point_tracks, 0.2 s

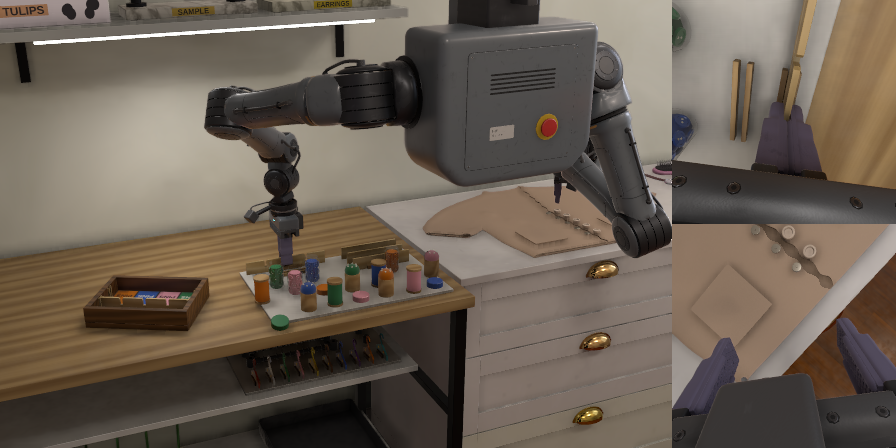R 619 -66 2056, 17 66 73, 95 8 -29, 94. L -125 87 2022, 3 94 35, -35 -32 88, 4. Camera 812, -2 -94 -35
0: (580.8, 163.1, 1.968)
1: (555.1, 195.4, 2.073)
2: (601.7, 198.6, 2.039)
10: (282.5, 212.7, 1.980)
11: (283.5, 256.2, 2.032)
12: (286.3, 259.6, 2.011)

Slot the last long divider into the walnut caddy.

0: (580.8, 163.1, 1.968)
1: (555.1, 195.3, 2.073)
2: (601.7, 198.6, 2.039)
10: (282.4, 211.6, 1.979)
11: (283.7, 255.3, 2.030)
12: (286.1, 258.2, 2.012)
